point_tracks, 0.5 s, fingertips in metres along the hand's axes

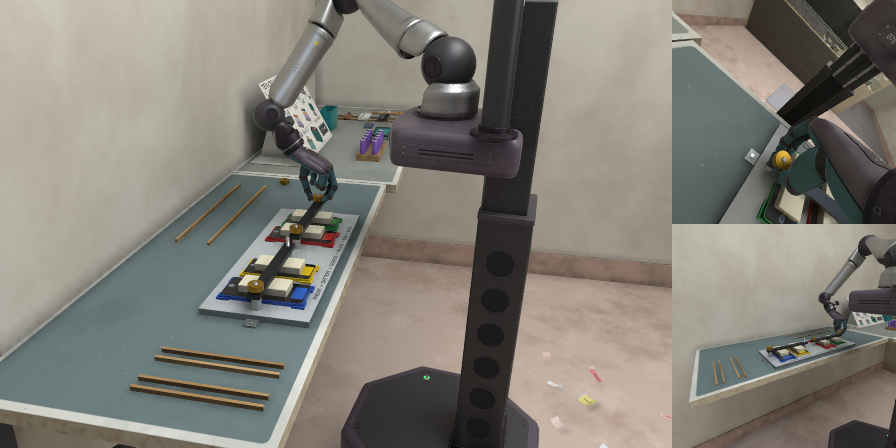R -46 -71 1478, 0 92 39, 99 5 -9, 20, tips 15 29 124, 23 64 125, 5 64 125, -10 43 56, -22 42 51. Base. Camera 573, 1 -92 -39
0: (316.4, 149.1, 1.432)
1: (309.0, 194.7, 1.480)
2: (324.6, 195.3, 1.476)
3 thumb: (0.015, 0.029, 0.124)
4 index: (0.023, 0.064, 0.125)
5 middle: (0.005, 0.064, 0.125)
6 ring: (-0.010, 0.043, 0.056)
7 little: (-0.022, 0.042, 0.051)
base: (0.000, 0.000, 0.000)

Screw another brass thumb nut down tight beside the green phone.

0: (317.1, 149.0, 1.431)
1: (313.3, 193.9, 1.484)
2: (321.5, 195.7, 1.472)
3 thumb: (0.019, 0.062, 0.110)
4 index: (0.021, 0.048, 0.119)
5 middle: (0.006, 0.048, 0.118)
6 ring: (-0.010, 0.043, 0.055)
